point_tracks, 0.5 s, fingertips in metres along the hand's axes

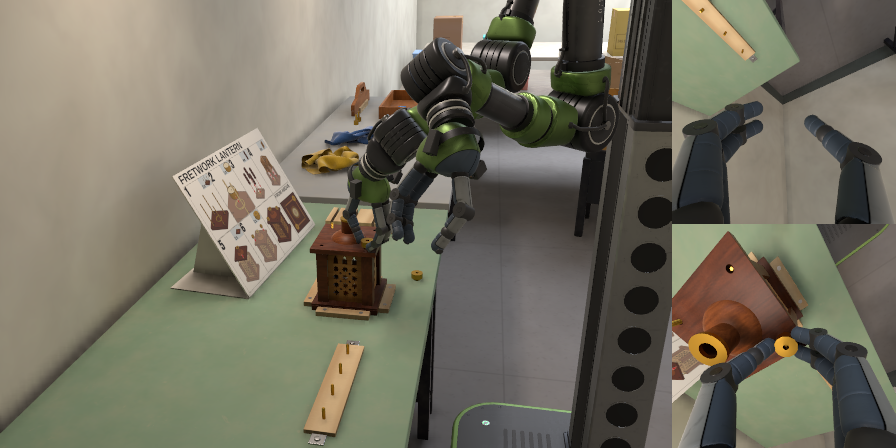R 60 30 1255, -1 90 43, 72 30 -62, 17, tips 0 -17 145, 12 16 146, -12 18 146. L 113 15 842, -31 95 -1, 62 20 -76, 46, tips 0 32 146, 12 -31 146, -12 -31 147. Base. Camera 1441, -3 -93 -38
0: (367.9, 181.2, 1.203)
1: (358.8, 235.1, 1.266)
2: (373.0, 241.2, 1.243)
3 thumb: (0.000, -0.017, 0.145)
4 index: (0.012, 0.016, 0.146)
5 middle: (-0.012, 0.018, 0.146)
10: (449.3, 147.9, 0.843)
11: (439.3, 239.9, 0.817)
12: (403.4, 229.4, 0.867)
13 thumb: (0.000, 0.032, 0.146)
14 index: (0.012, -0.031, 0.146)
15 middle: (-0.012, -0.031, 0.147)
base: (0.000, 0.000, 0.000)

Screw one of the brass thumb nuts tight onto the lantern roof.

0: (366.7, 179.1, 1.210)
1: (369.1, 235.5, 1.264)
2: (363.9, 239.4, 1.246)
3 thumb: (0.000, -0.013, 0.144)
4 index: (0.012, 0.013, 0.145)
5 middle: (-0.012, 0.015, 0.145)
10: (449.0, 148.0, 0.843)
11: (439.1, 240.0, 0.817)
12: (403.1, 229.5, 0.867)
14 index: (0.012, -0.030, 0.146)
